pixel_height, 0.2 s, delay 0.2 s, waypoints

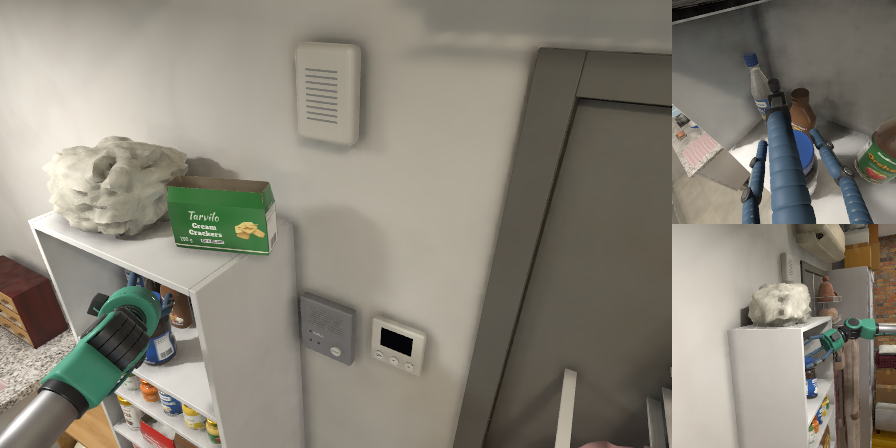R -428 592 764, -26 34 90, 78 -47 40, 87. Camera 765, 0 48 88, 100 0 0

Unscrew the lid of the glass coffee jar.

R146290175500518500500
